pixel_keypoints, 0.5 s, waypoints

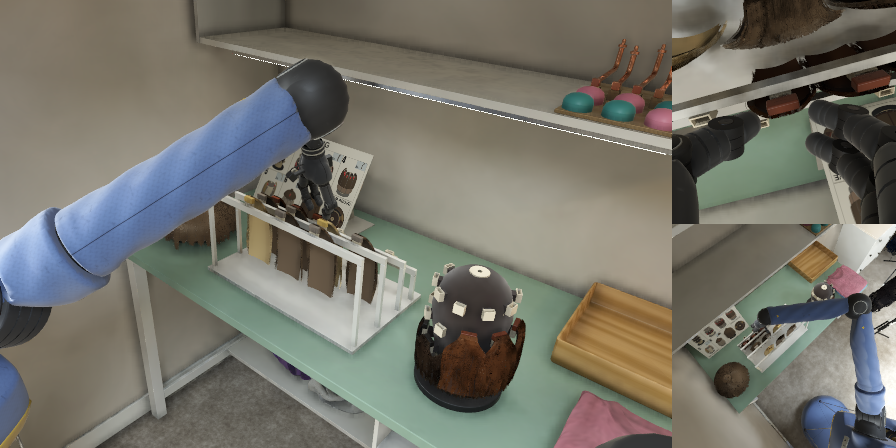R -44 -46 1453, 7 75 65, -54 -52 66, 39, tips 0 -31 176, 15 30 178, -15 30 178. Base. Camera 850, 5 -88 -47

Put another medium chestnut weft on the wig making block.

R479431507488491508478477504t500501501i500500500m500499500 B500500500
